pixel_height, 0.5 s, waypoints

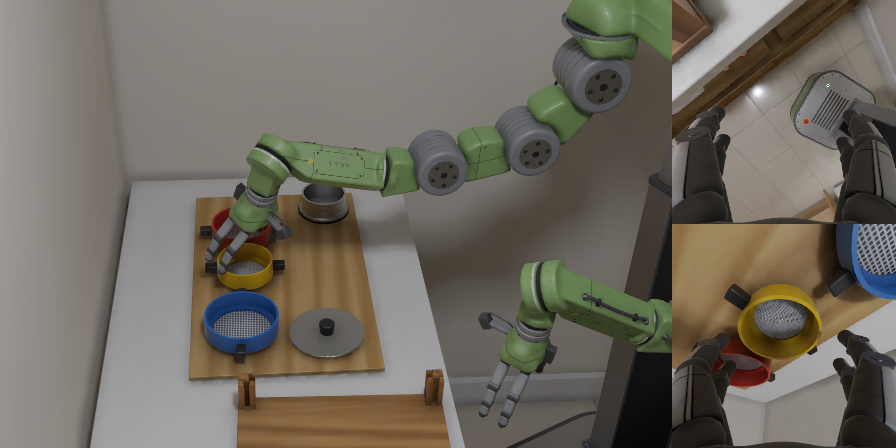R -160 1167 1597, -27 94 22, -65 0 -76, 121, tips 18 -69 147, 18 68 147, -18 68 147, -18 -68 147. L 334 1234 1284, -7 99 12, 54 -6 84, 126, tips 18 74 147, 18 -74 147, -18 -74 147, -18 74 147. Base. Camera 1256, 1 57 82, 100 -2 0

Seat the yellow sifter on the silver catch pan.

R244264041500500500473t500515503i500477503m500477503r500523503 L512387021500500500500 B500500500
